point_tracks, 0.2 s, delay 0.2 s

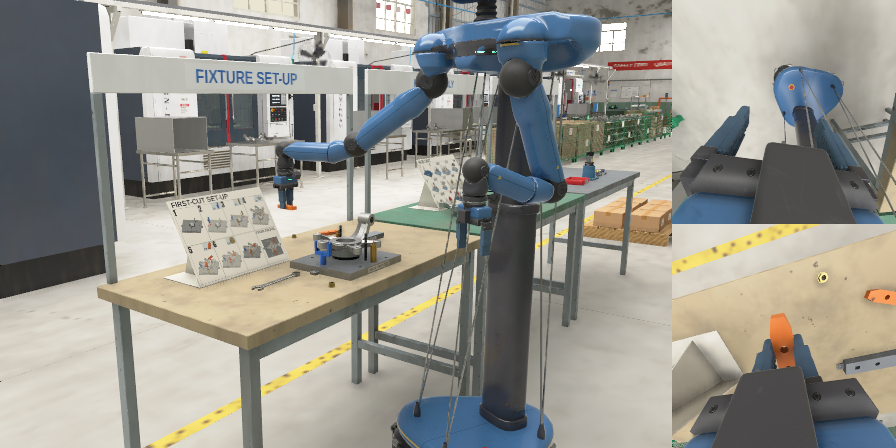R -203 -77 2471, 1 98 20, 67 -16 72, 28. L 395 68 1744, 1 98 20, -44 -17 88, 94. Base. Camera 1432, -1 -98 -20
0: (284.5, 175.0, 2.447)
1: (281.0, 205.0, 2.454)
2: (289.5, 203.5, 2.489)
10: (473.4, 205.5, 1.720)
11: (459.6, 242.5, 1.794)
12: (485.0, 250.8, 1.694)
base: (0.000, 0.000, 0.000)

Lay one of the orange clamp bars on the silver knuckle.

0: (286.3, 174.3, 2.438)
1: (285.2, 204.0, 2.455)
2: (288.9, 203.4, 2.469)
10: (473.4, 205.3, 1.720)
11: (459.5, 242.3, 1.794)
12: (485.0, 250.6, 1.694)
